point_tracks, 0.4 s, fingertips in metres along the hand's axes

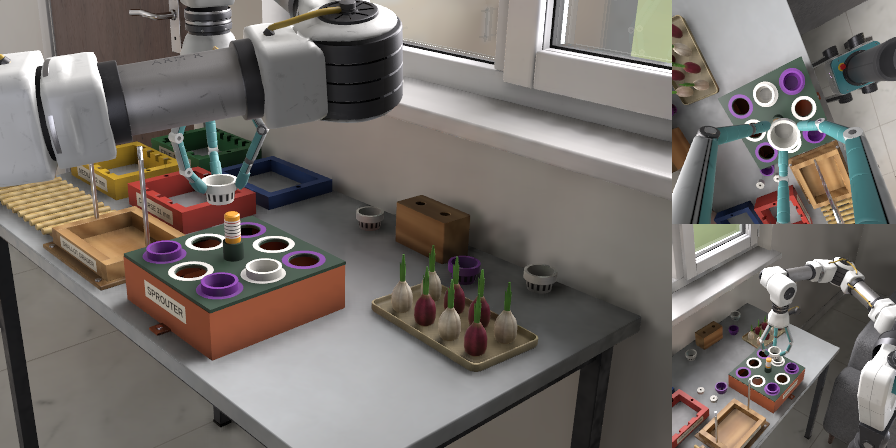R -161 -61 1212, 1 92 39, -97 -9 24, 45, tips 0 -29 199, 25 14 199, -25 14 199. Base. Camera 605, 0 -92 -38
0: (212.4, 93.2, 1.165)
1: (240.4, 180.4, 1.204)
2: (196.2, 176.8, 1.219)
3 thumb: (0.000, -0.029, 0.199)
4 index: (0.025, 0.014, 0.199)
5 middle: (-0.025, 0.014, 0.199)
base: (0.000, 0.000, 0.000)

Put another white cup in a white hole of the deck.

0: (180.1, 148.4, 1.163)
1: (202.2, 234.5, 1.201)
2: (169.7, 229.7, 1.216)
3 thumb: (0.000, -0.022, 0.197)
4 index: (0.016, 0.008, 0.197)
5 middle: (-0.015, 0.008, 0.196)
